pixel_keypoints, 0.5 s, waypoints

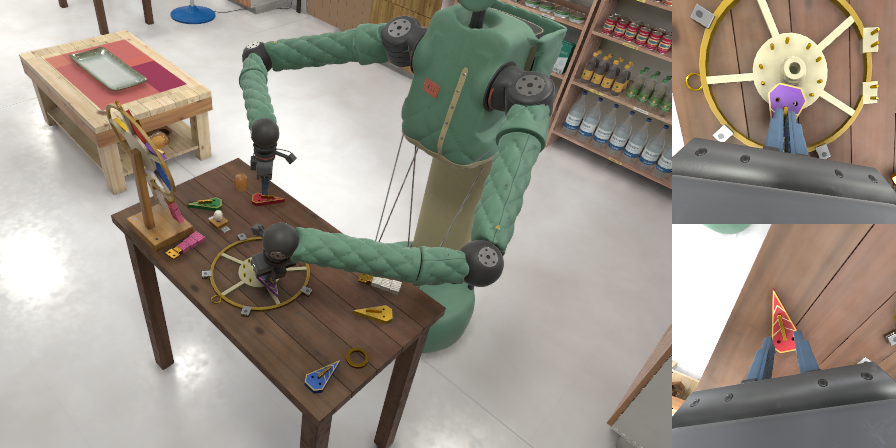R -230 -119 1761, -8 74 66, 4 67 -74, 28. L -182 141 1477, -23 48 85, 88 -26 39, 4. Base. Camera 1159, 8 -74 -66

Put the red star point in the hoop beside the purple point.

R429402504 L440548502436575500431577503 B500500500
